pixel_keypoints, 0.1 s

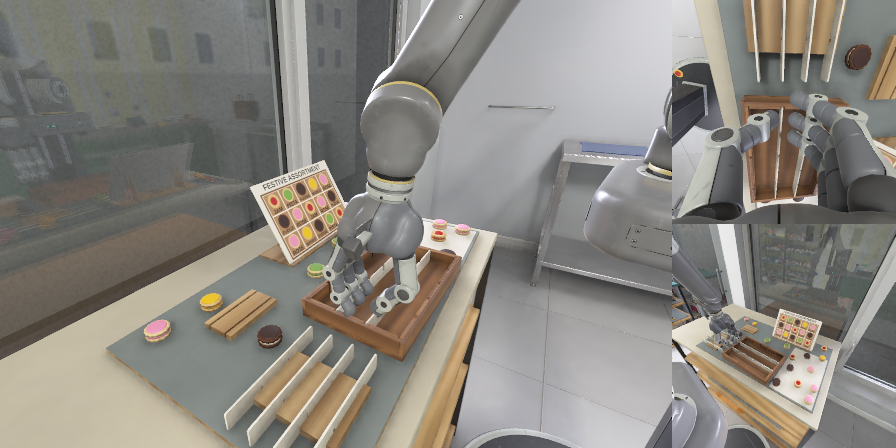R 51 115 509, -10 88 47, -83 -33 44, 11, tips 0 -18 176, 30 16 178, 0 16 178, -30 16 178. Base. Camera 414, -1 -91 -41

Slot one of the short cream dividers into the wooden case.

R526533402521645414506633412t500500500i500500500m500500500r500500500 B500500500
